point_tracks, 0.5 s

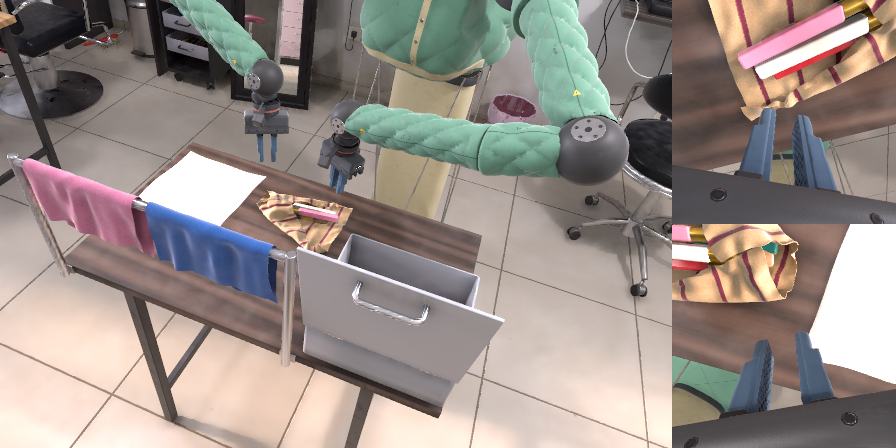R -182 -179 1295, -5 84 54, -99 3 -15, 20. L 2 -100 1259, -14 66 73, -66 -62 43, 16. Camera 1653, 10 -72 -69
0: (265.3, 112.1, 1.230)
1: (274.0, 155.5, 1.298)
2: (258.7, 155.7, 1.292)
10: (342.8, 148.5, 1.171)
11: (331.3, 180.5, 1.267)
12: (340.4, 188.6, 1.252)

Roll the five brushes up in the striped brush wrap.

0: (269.6, 126.3, 1.193)
1: (279.4, 167.3, 1.272)
2: (263.9, 166.9, 1.271)
10: (343.2, 158.8, 1.156)
11: (338.3, 183.7, 1.266)
12: (343.4, 194.3, 1.248)
